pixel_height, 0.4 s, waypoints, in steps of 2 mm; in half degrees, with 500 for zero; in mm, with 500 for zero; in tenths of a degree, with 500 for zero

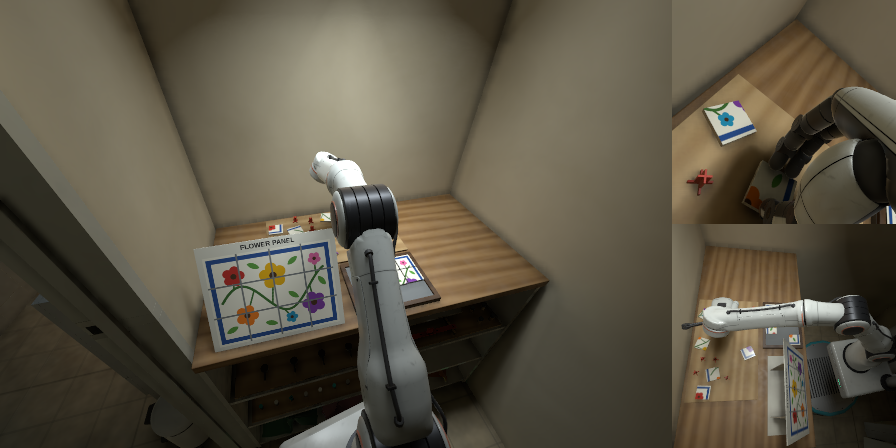R 86 612 798, 0 100 0, 95 0 32, 34, tips 21 39 176, 33 93 177, 9 96 178, -14 58 83, -30 58 75. Base. Camera 1517, 0 62 78, 100 0 0

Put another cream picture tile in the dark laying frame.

R360219469500501500485t501506499i500500500m500496499r499502497l500501497
